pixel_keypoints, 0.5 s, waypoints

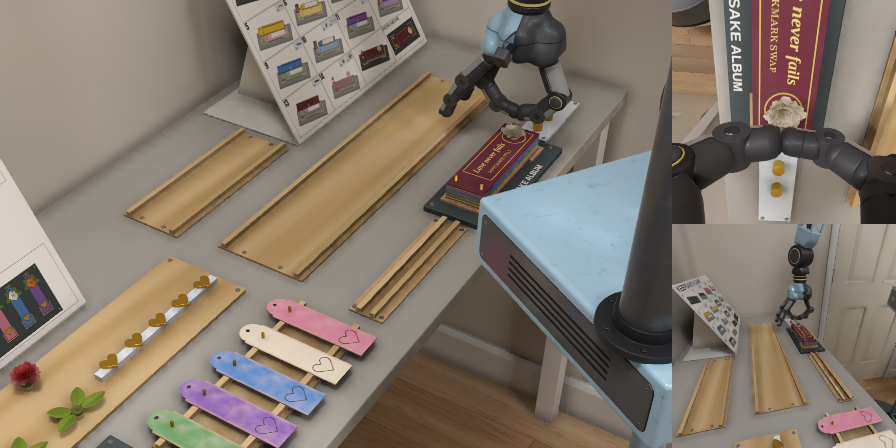R 271 -162 1524, 1 81 59, -85 -31 44, 0, tips 0 -12 156, 30 101 173, 0 6 158, -30 102 173. Camera 853, -1 -80 -60

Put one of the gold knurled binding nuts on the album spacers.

R706222541709331537684320543t500488502i500522485m500516502r500523484
